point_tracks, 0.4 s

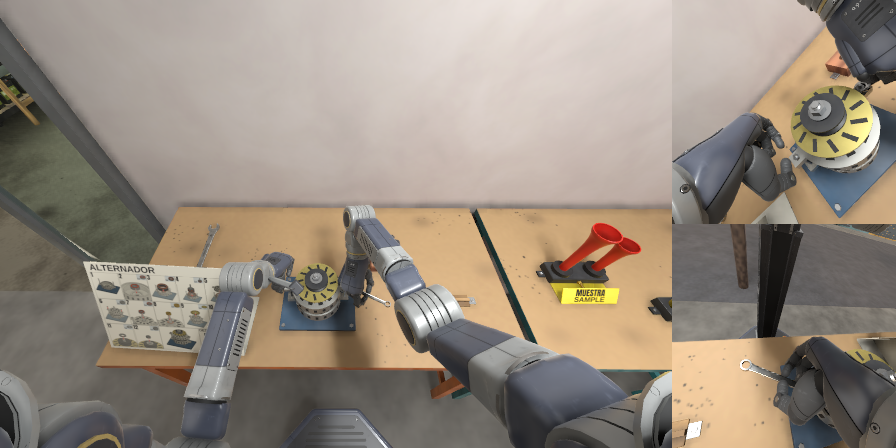R 88 206 763, 37 65 67, -51 74 -44, 1, tips 17 34 107, 19 55 108, 6 45 62, -10 43 56, -22 42 50. L -142 162 762, 0 64 77, -27 74 -62, 8, tips 18 -31 106, 18 -64 108, 6 -44 74, -10 -41 66, -22 -39 60. Base. Head 0 50. Camera 838, 0 -64 -77
0: (352.3, 273.4, 0.683)
1: (367.6, 292.3, 0.768)
2: (364.2, 298.6, 0.758)
3: (0.017, 0.034, 0.107)
4: (0.019, 0.055, 0.108)
5: (0.006, 0.045, 0.062)
6: (-0.010, 0.043, 0.056)
7: (-0.022, 0.042, 0.050)
10: (278.0, 256.9, 0.670)
11: (283.0, 284.2, 0.754)
12: (286.8, 275.7, 0.771)
13: (0.018, -0.031, 0.106)
14: (0.018, -0.064, 0.108)
15: (0.006, -0.044, 0.074)
16: (-0.010, -0.041, 0.066)
17: (-0.022, -0.039, 0.060)
base: (0.000, 0.000, 0.000)
head: (0.001, 0.872)

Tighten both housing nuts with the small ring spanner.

0: (351.8, 273.8, 0.682)
1: (367.1, 293.1, 0.766)
2: (363.6, 299.0, 0.757)
3: (0.018, 0.040, 0.104)
4: (0.019, 0.050, 0.105)
6: (-0.010, 0.044, 0.056)
10: (278.1, 256.9, 0.670)
11: (283.1, 284.2, 0.754)
12: (286.8, 275.7, 0.771)
14: (0.018, -0.063, 0.108)
16: (-0.010, -0.041, 0.065)
17: (-0.021, -0.039, 0.060)
